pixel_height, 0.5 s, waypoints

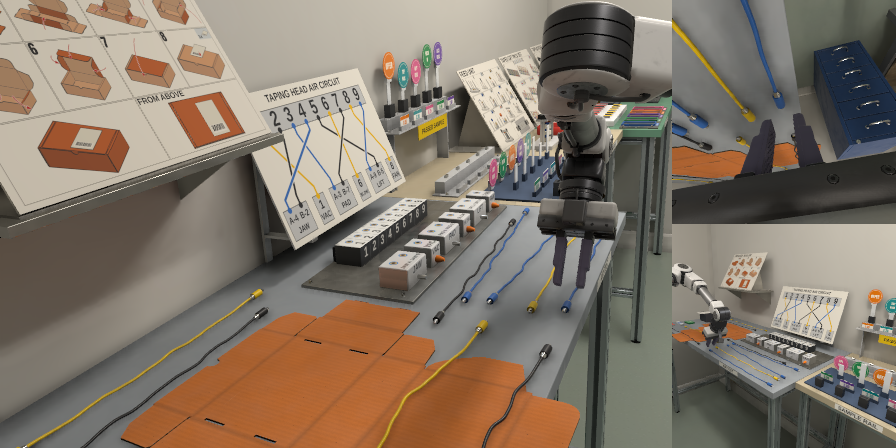R 324 408 905, -29 80 -52, 87 0 -49, 22. Base. Camera 458, -3 30 95, 100 9 0

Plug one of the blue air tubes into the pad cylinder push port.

R566299014486500508500 B500500500
